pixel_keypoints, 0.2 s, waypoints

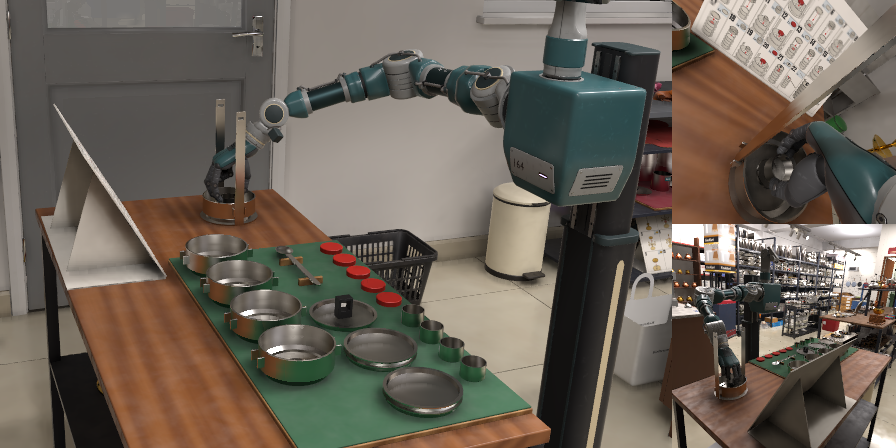R -252 -67 2137, -6 94 35, -95 5 -30, 34, tips 15 22 124, 24 71 125, 6 72 125, -10 43 56, -22 42 51. Base. Camera 737, 5 -94 -34

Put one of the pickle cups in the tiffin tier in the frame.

R394383500401456499385457501t501517496i499493498m501490497r500500500l501499501 B500500500
